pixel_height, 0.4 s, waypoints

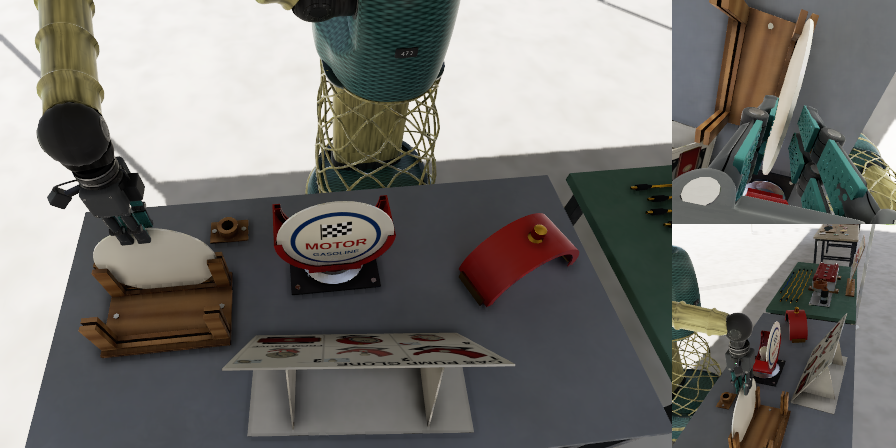R -358 677 463, 1 100 0, -12 0 99, 24. Camera 913, 1 82 57, 100 -1 0

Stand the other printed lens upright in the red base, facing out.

R134227236500501500476
